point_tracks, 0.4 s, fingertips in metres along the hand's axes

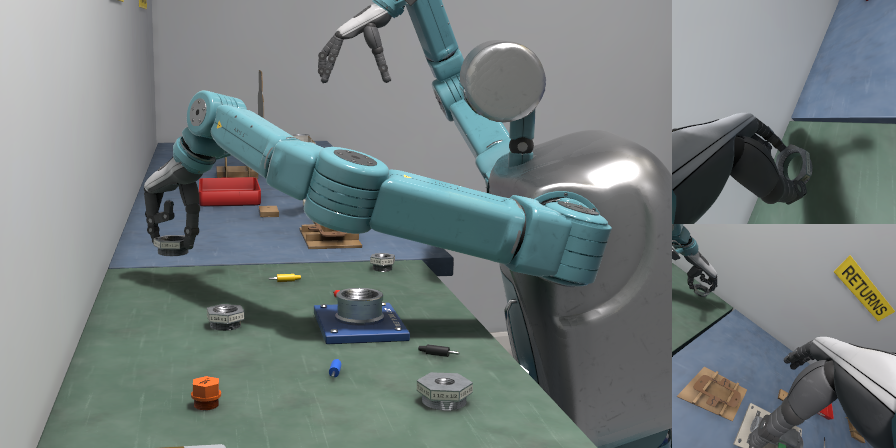R 37 -282 1819, 0 98 20, -100 -1 5, 96, tips 15 -12 123, 21 106 124, 4 106 125. L -257 21 1488, 0 98 20, 87 10 -48, 31, tips 15 -15 124, 15 -77 125, 6 -44 65. Base. Camera 397, 0 -98 -20
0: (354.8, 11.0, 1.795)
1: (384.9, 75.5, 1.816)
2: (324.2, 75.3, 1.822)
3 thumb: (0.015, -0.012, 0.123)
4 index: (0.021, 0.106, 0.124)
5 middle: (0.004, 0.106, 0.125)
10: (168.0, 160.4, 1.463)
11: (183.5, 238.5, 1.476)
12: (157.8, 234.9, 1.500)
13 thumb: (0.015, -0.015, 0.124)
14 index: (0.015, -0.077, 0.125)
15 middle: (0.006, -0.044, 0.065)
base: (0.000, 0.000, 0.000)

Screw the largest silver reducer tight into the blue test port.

0: (356.0, 10.4, 1.794)
1: (385.9, 75.1, 1.815)
2: (325.1, 74.7, 1.821)
10: (169.0, 159.5, 1.462)
11: (180.5, 237.2, 1.478)
12: (162.2, 234.6, 1.495)
13 thumb: (0.015, -0.021, 0.124)
14 index: (0.016, -0.071, 0.124)
base: (-0.091, 0.036, 0.003)
